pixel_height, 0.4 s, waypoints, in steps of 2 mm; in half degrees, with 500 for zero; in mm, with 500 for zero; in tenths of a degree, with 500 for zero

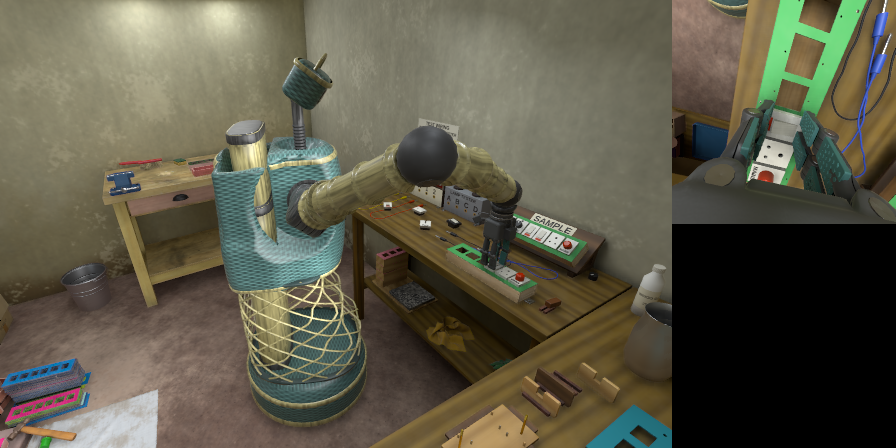R 484 633 981, 0 100 -1, 87 0 49, 37. Base. Camera 1444, -2 44 90, 100 4 0

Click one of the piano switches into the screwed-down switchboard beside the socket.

R492265393501500501499 B500500500
